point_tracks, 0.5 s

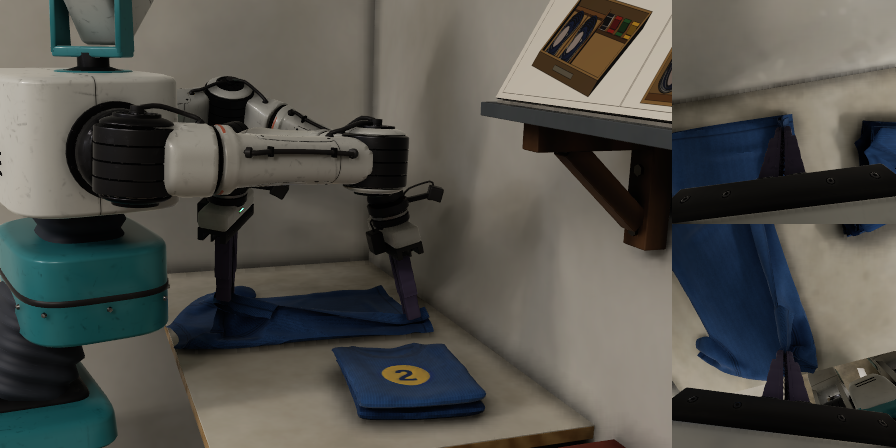R -184 112 1378, -7 91 40, -25 37 -90, 4. L 131 151 1442, 23 93 28, 29 21 -93, 3. Base. Camera 489, 2 -98 -21
0: (225.6, 224.5, 1.330)
1: (226.8, 287.3, 1.389)
2: (221.6, 293.7, 1.368)
10: (396.0, 245.8, 1.408)
11: (412.8, 311.7, 1.431)
12: (407.8, 307.6, 1.453)
base: (0.000, 0.000, 0.000)

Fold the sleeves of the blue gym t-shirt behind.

0: (222.9, 239.4, 1.357)
1: (224.0, 300.6, 1.415)
2: (219.3, 306.3, 1.396)
10: (394.5, 248.6, 1.415)
11: (410.9, 313.8, 1.439)
12: (406.7, 310.3, 1.458)
